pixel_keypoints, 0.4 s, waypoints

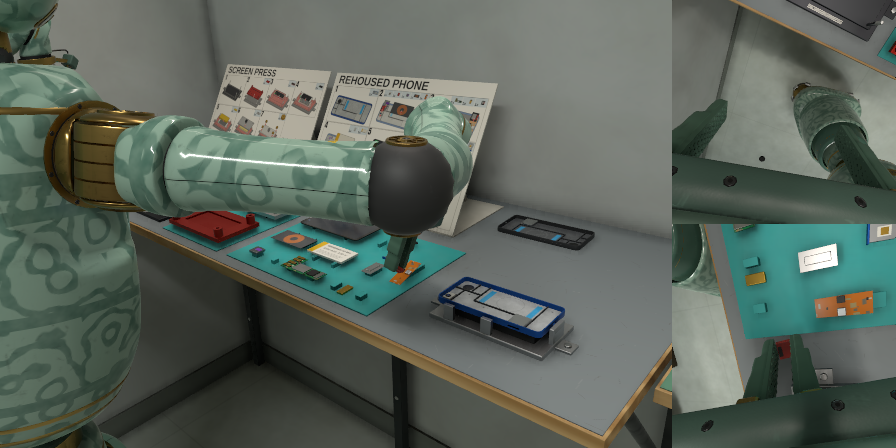R 93 56 899, -23 89 38, 65 -15 75, 14. L -580 -188 1218, 7 92 38, 82 16 -55, 110. Base. Camera 463, -7 -92 -38

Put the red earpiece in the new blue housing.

R598452472570556497587556480 L205275500
